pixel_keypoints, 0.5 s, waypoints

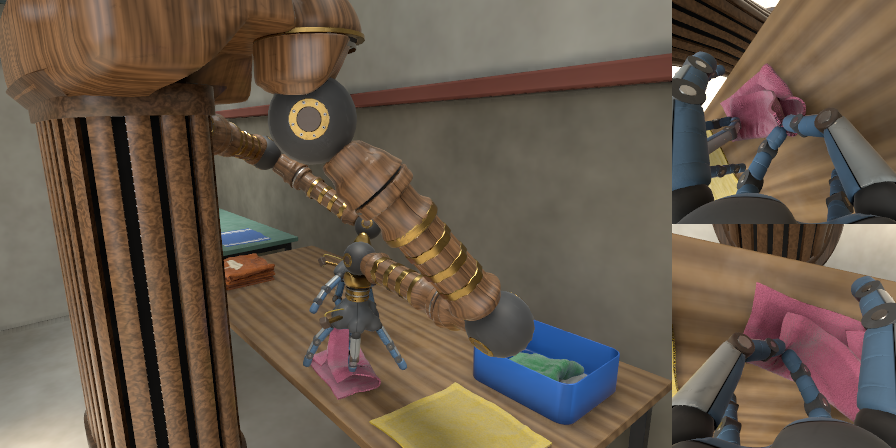R 42 359 1148, -6 98 21, 0 -21 98, 1, tips 0 -11 176, 115 0 177, 0 9 175, -129 0 171. L 26 273 1301, -25 94 -22, -62 2 79, 0, tips 0 12 175, 116 0 177, 0 -8 173, -129 0 171. Base. Camera 649, -4 -98 -22

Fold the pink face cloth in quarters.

R527630501520698501519694494t500513492i500500500m500479486r499500500 L519578499507636499509638504t500488492i500500500m500515489r499500499 B500500500
